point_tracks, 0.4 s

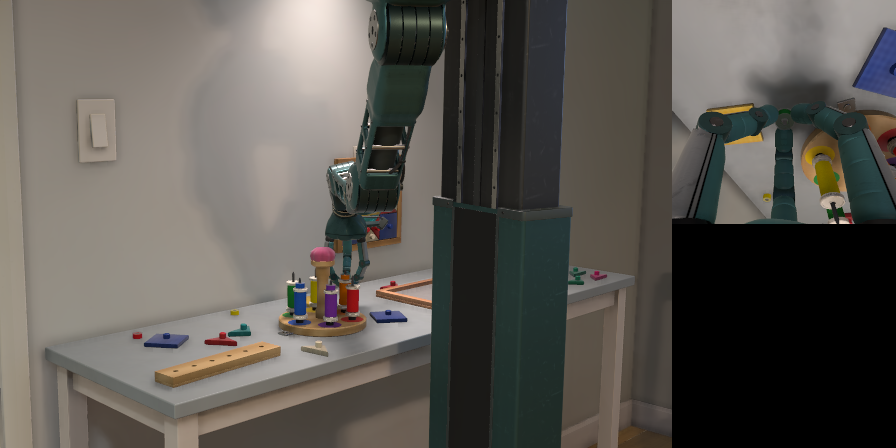R 22 122 2007, -1 99 15, -8 15 -99, 15, tips 0 -15 152, 14 8 152, -13 8 152. Base. Camera 481, 1 -99 -15
0: (345.3, 224.5, 1.989)
1: (345.3, 276.4, 2.024)
2: (344.2, 279.7, 1.989)
3: (0.000, -0.015, 0.152)
4: (0.014, 0.008, 0.152)
5: (-0.013, 0.008, 0.152)
base: (0.000, 0.000, 0.000)

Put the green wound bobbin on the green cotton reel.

0: (320.9, 196.8, 1.929)
1: (322.4, 251.5, 1.956)
2: (319.0, 253.0, 1.937)
3: (0.000, -0.008, 0.148)
4: (0.004, 0.002, 0.147)
5: (-0.003, 0.002, 0.147)
